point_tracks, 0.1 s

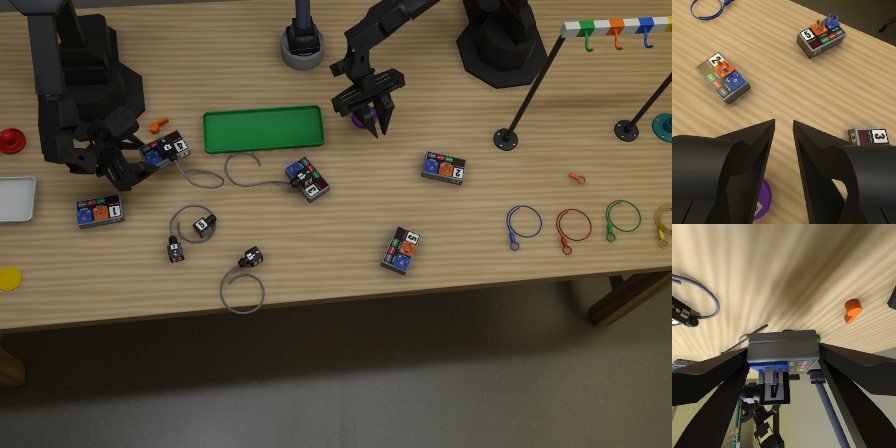R -374 -134 1471, 57 -5 82, -52 -79 32, 54. L 86 -191 1504, 23 76 61, -84 47 -26, 16. Camera 1412, 7 -40 -92
0: (97.6, 154.2, 1.373)
1: (156.0, 170.2, 1.459)
2: (139.7, 141.8, 1.483)
10: (365.2, 78.3, 1.430)
11: (369.9, 133.6, 1.499)
12: (384.5, 125.9, 1.508)

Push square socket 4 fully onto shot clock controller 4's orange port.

0: (99.3, 158.4, 1.409)
1: (156.1, 172.6, 1.495)
2: (141.1, 146.3, 1.517)
10: (365.2, 78.4, 1.430)
11: (369.9, 133.7, 1.499)
12: (384.5, 126.0, 1.509)
